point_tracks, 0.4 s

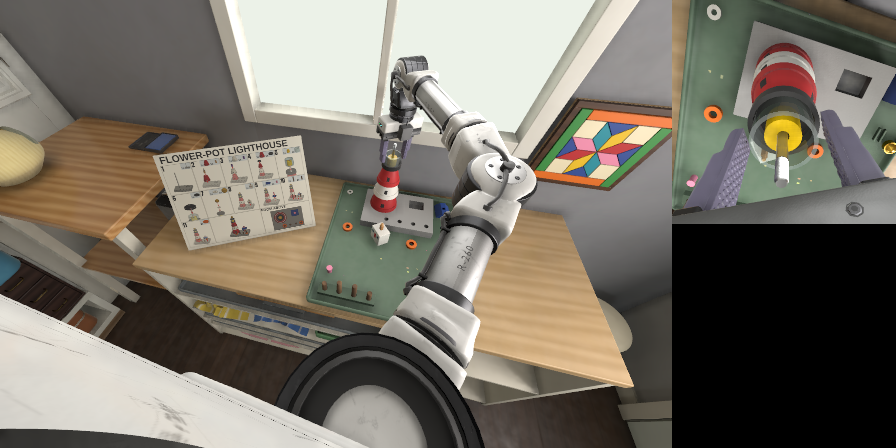R 170 -203 754, 0 64 77, 96 -22 19, 57. Base. Camera 697, 0 -63 -78
0: (400.3, 115.8, 0.662)
1: (380.2, 156.9, 0.747)
2: (403.9, 152.5, 0.761)
base: (0.000, 0.000, 0.000)

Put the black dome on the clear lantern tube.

0: (406.3, 100.8, 0.615)
1: (384.1, 146.4, 0.700)
2: (409.5, 142.0, 0.714)
